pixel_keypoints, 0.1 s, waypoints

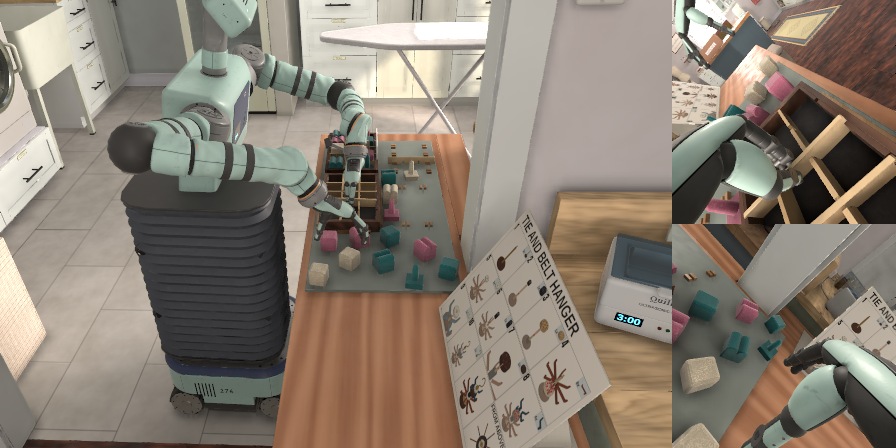R 9 29 1198, 2 82 57, 100 2 -8, 81, tips 13 -10 103, 18 89 104, 3 90 105. L 40 -65 1511, 2 83 56, 4 -56 83, 0, tips 14 -33 104, 18 -44 105, 8 -44 105. Base. Camera 849, -3 -82 -57

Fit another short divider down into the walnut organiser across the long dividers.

R502447500480517500527519500 L513410505514465505514471505t503472485i498520489m497510494 B500500500
